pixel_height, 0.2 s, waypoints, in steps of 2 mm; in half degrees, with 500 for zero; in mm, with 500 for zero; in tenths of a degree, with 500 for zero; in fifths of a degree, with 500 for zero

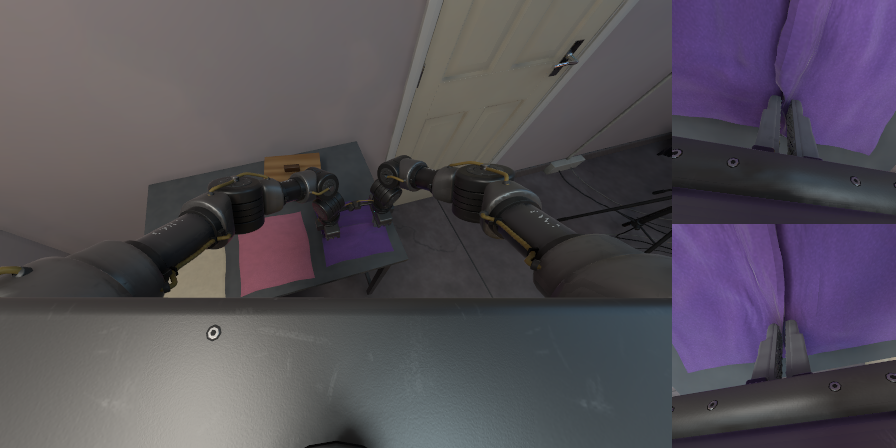R 151 806 418, 0 100 1, -26 -1 97, 6. L -22 806 371, 0 100 0, 26 0 -97, 9. Base. Head 0 63. Camera 1620, 0 89 46, 100 0 0

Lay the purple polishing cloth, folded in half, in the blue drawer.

R375222406500500500499 L329233406500500500497 B500500500
